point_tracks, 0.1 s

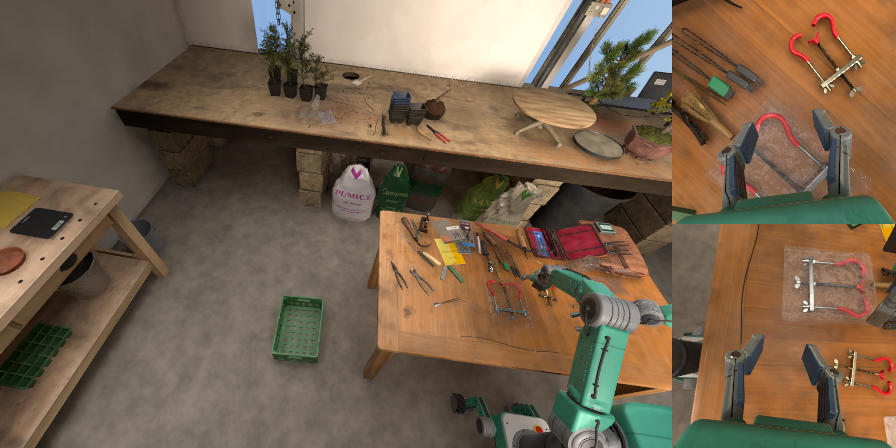R 1004 410 1171, -61 40 68, 25 -72 65, 49. L 930 284 1330, 21 37 90, 72 56 -40, 67. Base. Camera 2086, 6 -63 -78
0: (612.2, 316.1, 1.089)
1: (577.8, 329.0, 1.148)
2: (572.8, 313.4, 1.193)
10: (542.4, 277.9, 1.221)
11: (540.2, 288.8, 1.312)
12: (521.8, 276.8, 1.347)
base: (0.000, 0.000, 0.000)

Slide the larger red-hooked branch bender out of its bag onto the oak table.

0: (598.7, 314.3, 1.100)
1: (565.0, 326.2, 1.165)
2: (561.4, 311.4, 1.207)
10: (542.2, 277.9, 1.221)
11: (539.7, 288.6, 1.313)
12: (521.9, 277.0, 1.347)
